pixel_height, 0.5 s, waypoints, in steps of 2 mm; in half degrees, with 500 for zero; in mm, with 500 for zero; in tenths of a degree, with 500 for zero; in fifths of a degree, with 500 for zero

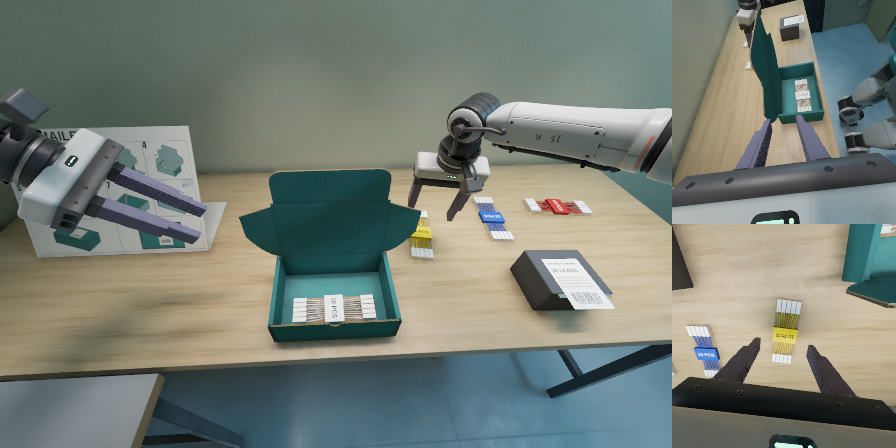R 226 435 460, 3 98 20, -99 0 16, 84. L -226 296 292, 69 71 15, 13 8 -99, 44. Base. Head 1 46. Camera 1315, 0 72 70, 100 0 0

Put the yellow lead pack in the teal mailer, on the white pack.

R420229399500498500499 L192221509 B500500500 E501500
